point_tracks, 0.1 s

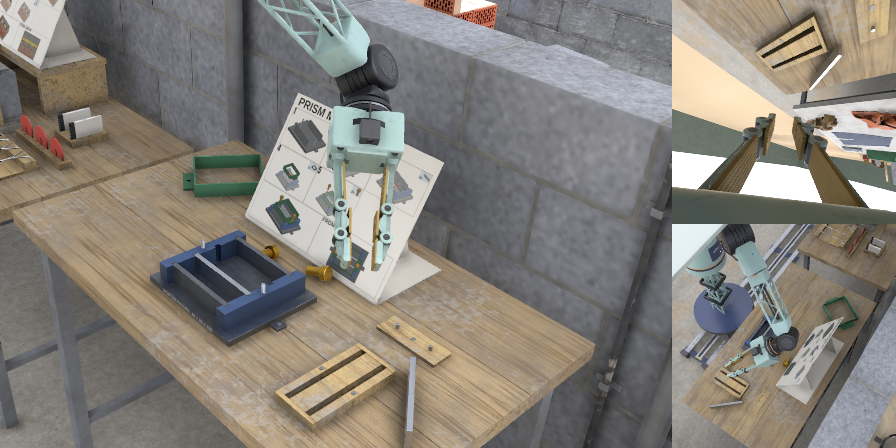R 40 43 1210, -4 90 -43, 99 9 10, 35. Base. Camera 912, 5 -85 -52
0: (362.7, 182.9, 1.262)
1: (343.0, 249.3, 1.208)
2: (378.3, 252.5, 1.213)
base: (0.000, 0.000, 0.000)

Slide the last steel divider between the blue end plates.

0: (396.4, 184.9, 1.217)
1: (372.4, 254.6, 1.171)
2: (409.0, 258.9, 1.172)
